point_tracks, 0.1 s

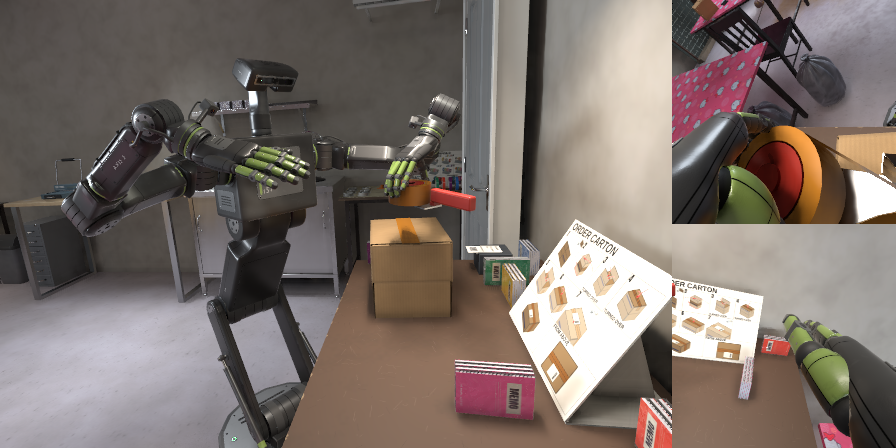R -123 -54 723, 47 77 43, 81 -18 -56, 30, tips 55 104 74, 27 144 97, 4 153 102, -17 145 97, -40 123 85. L 191 -89 1041, 7 97 23, 88 -17 44, 96, tips 17 11 123, 22 -112 121, 5 -108 125, -12 -105 122, -27 -99 105. Base. Camera 528, -7 -97 -23
0: (228.2, 135.5, 0.671)
1: (257.2, 196.1, 0.737)
2: (276.9, 190.1, 0.709)
3: (0.055, 0.104, 0.074)
4: (0.027, 0.144, 0.097)
5: (0.004, 0.153, 0.102)
6: (-0.017, 0.145, 0.097)
7: (-0.040, 0.123, 0.085)
10: (407.3, 141.6, 1.013)
11: (426.0, 185.8, 1.066)
12: (390.1, 191.5, 1.015)
13: (0.017, 0.011, 0.123)
14: (0.022, -0.112, 0.121)
15: (0.005, -0.108, 0.125)
16: (-0.012, -0.105, 0.122)
17: (-0.027, -0.099, 0.105)
base: (0.000, 0.000, 0.000)

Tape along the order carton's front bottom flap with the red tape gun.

0: (228.1, 135.2, 0.672)
1: (257.2, 195.8, 0.738)
2: (276.7, 189.7, 0.710)
3: (0.056, 0.104, 0.074)
4: (0.027, 0.143, 0.096)
10: (407.0, 140.9, 1.014)
11: (425.0, 185.3, 1.065)
12: (390.9, 190.8, 1.017)
13: (0.011, -0.021, 0.124)
14: (0.019, -0.075, 0.127)
15: (0.005, -0.084, 0.125)
16: (-0.011, -0.096, 0.124)
17: (-0.026, -0.098, 0.106)
base: (-0.019, -0.008, 0.128)
